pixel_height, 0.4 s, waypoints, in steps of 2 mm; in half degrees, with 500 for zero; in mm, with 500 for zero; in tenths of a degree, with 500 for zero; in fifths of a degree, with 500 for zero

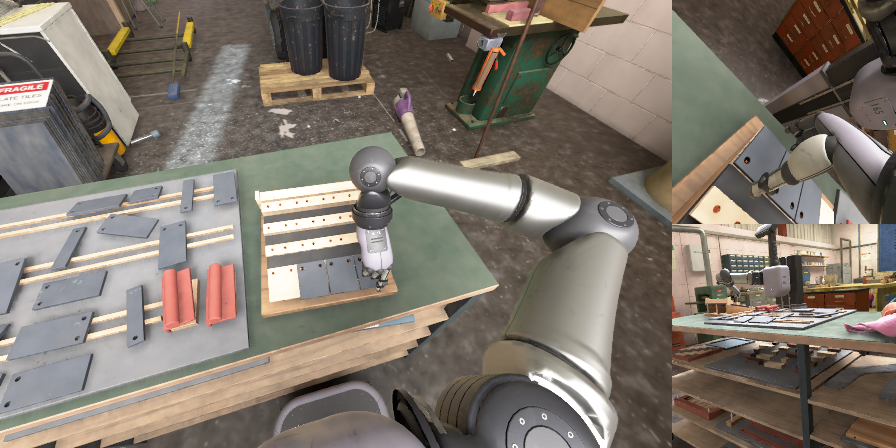R 73 450 243, -6 98 20, 18 21 -96, 55, tips 13 -7 104, 12 86 105, 5 37 62, -8 34 55. Base. Head -14 53. Camera 1345, 0 80 61, 100 0 0

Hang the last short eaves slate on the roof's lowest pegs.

R377241476498544496501t500500500i500500500m500500499r500500500 B500500500
